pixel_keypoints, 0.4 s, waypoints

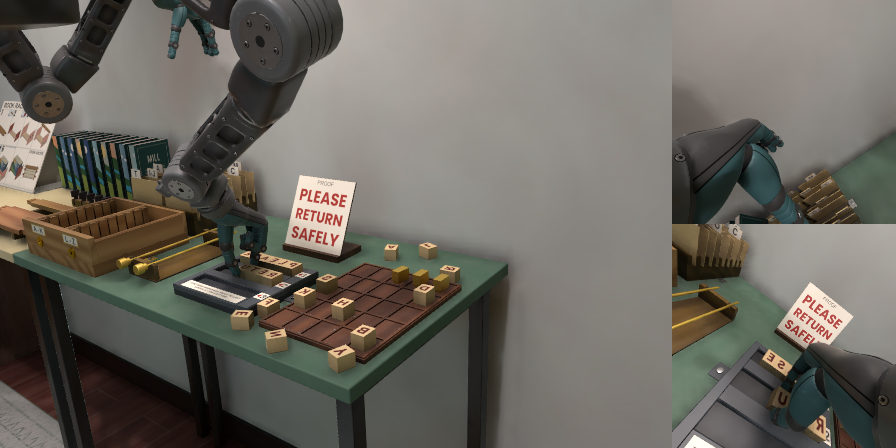R -166 76 1083, 6 96 29, 62 -26 74, 15, tips 15 25 124, 15 66 126, 7 45 63, -11 43 55. L -319 -385 1326, 6 95 31, -63 27 -73, 96, tips 15 12 123, 21 -106 124, 4 -106 125, -13 -107 122. Camera 1235, -6 -95 -31

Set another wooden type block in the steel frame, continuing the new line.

R403467500401566498418556501t500497500i500505500m500499504r500498503 L350157500
